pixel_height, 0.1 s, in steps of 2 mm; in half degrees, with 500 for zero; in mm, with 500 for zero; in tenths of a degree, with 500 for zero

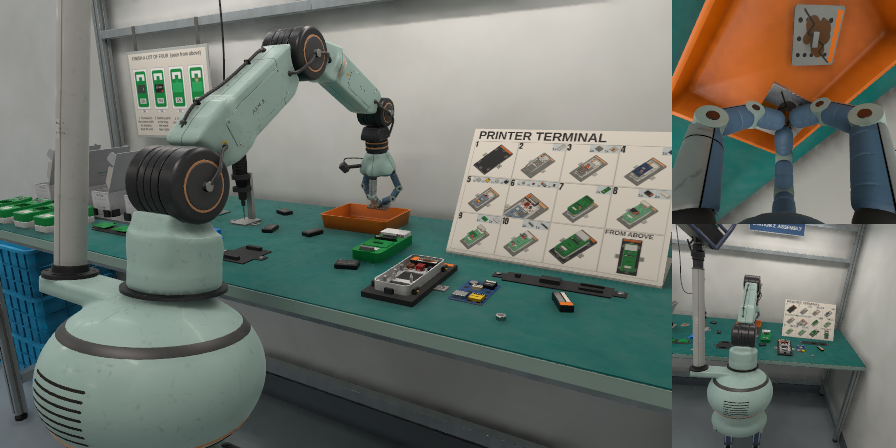R 106 312 1383, 3 99 15, 39 -15 91, 9, tips 0 -8 132, 12 7 132, -13 7 133. Base. Camera 1172, -1 25 97, 100 4 0

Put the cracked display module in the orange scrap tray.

R378211419500500500491t500504497i493496495m507496496 B500500500
